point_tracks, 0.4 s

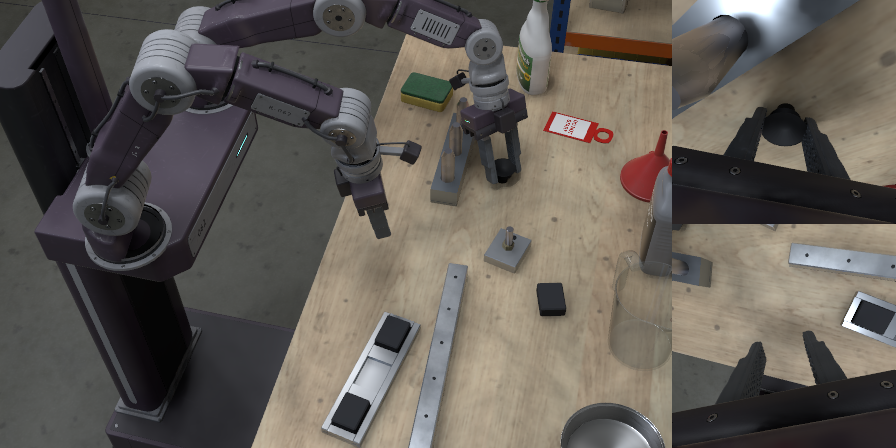R 71 -11 1531, 22 52 82, 15 82 -56, 45. L 315 -100 1764, 23 83 51, 87 -41 26, 42. Camera 1321, -7 -65 -76
0: (364.3, 174.6, 1.432)
1: (374.9, 200.2, 1.549)
2: (381.9, 232.6, 1.513)
10: (493.1, 113.0, 1.703)
11: (515.9, 163.2, 1.773)
12: (488.7, 176.1, 1.756)

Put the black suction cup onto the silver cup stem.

0: (385.0, 171.5, 1.457)
1: (403.4, 191.7, 1.582)
2: (406.8, 245.2, 1.510)
10: (492.5, 95.8, 1.672)
11: (515.1, 147.9, 1.742)
12: (488.7, 160.3, 1.726)
